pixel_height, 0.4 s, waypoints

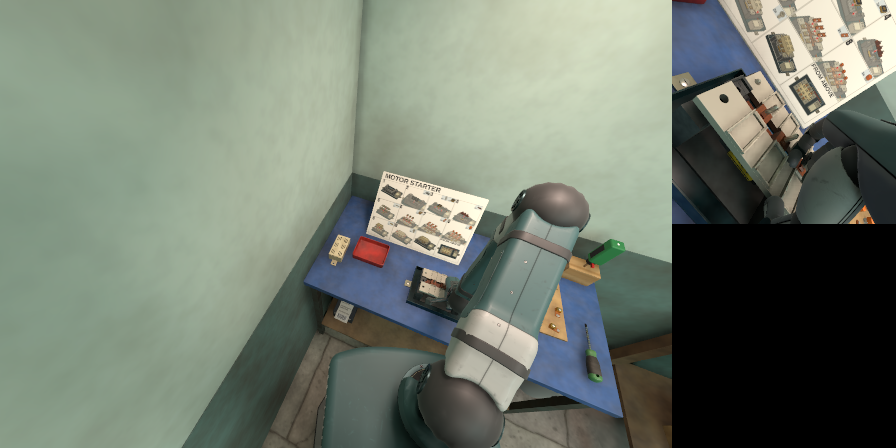R 411 883 363, 18 98 -9, 33 3 94, 21, tips 17 21 107, 17 71 108, 6 45 62. Base. Camera 956, 0 78 63, 100 0 0

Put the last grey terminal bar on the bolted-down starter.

R447297067500500500485t501517494i502485494m500500500 B500500500
